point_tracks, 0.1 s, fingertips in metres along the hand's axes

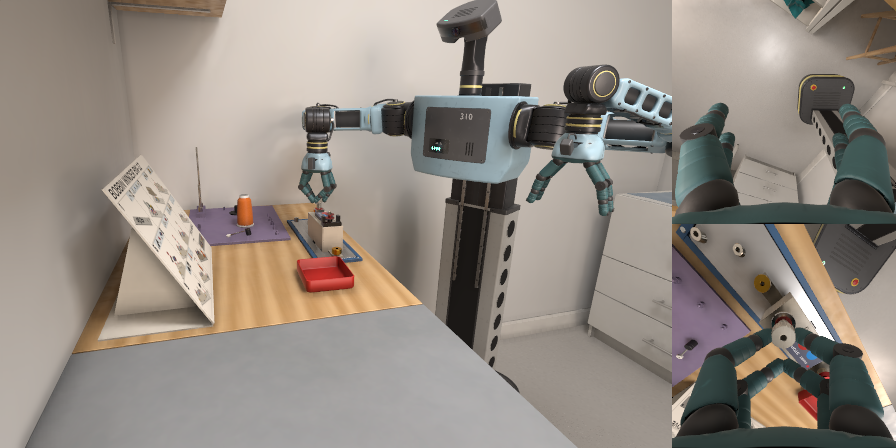R -55 -74 1203, -2 96 28, 95 10 -30, 16, tips 18 -17 130, 19 16 131, -19 4 126, -19 -6 127. L 465 -46 827, -2 96 29, -71 -22 67, 112, tips 19 66 131, 19 -66 131, -19 -66 131, -19 66 131. Base. Camera 406, 2 -96 -29
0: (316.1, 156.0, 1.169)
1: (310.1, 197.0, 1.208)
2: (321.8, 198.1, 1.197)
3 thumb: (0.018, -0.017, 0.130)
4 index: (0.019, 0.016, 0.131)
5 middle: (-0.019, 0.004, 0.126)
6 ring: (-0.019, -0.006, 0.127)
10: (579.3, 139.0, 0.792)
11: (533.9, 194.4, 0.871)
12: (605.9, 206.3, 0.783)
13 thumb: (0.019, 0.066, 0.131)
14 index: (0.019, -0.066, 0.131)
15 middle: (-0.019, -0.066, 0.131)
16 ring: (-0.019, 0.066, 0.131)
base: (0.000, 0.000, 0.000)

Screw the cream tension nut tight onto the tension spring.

0: (315.5, 155.4, 1.168)
1: (312.1, 196.6, 1.207)
2: (318.7, 197.3, 1.199)
3 thumb: (0.019, 0.010, 0.116)
4 index: (0.019, -0.024, 0.104)
5 middle: (-0.019, -0.022, 0.107)
6 ring: (-0.019, 0.022, 0.107)
10: (579.4, 138.9, 0.792)
11: (534.0, 194.4, 0.871)
12: (605.9, 206.2, 0.783)
